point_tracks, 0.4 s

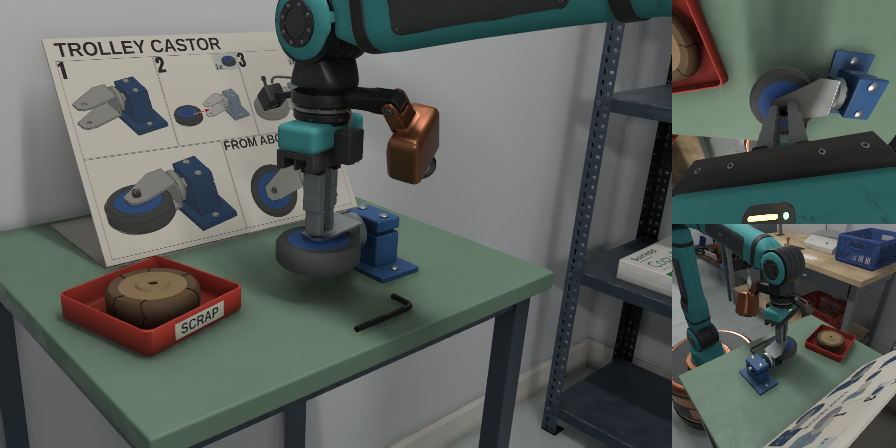R -19 -3 826, -4 94 34, 50 -28 82, 12. Camera 1216, 4 -94 -34
0: (321.5, 117.9, 0.785)
1: (311.3, 224.2, 0.813)
2: (325.5, 216.6, 0.839)

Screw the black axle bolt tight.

0: (321.4, 117.3, 0.786)
1: (317.9, 226.8, 0.804)
2: (318.1, 213.4, 0.848)
